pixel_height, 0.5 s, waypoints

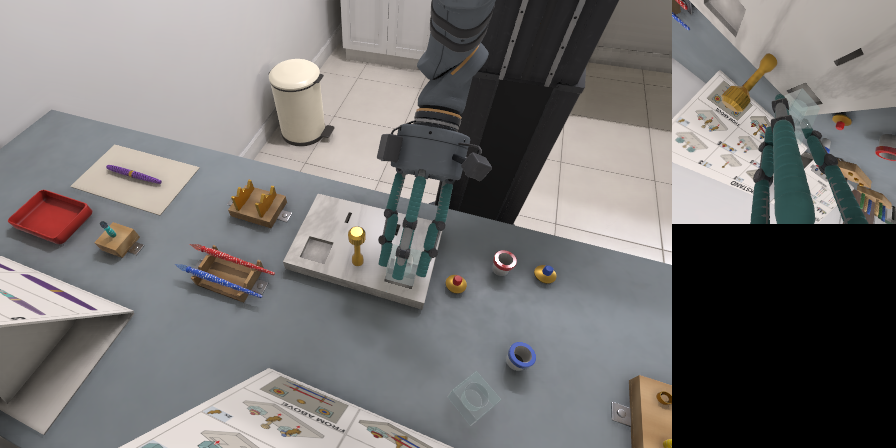R 68 498 293, -24 70 -67, 24 72 65, 52. Camera 571, -5 80 60, 100 6 0

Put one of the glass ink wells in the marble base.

R400267063500502500494
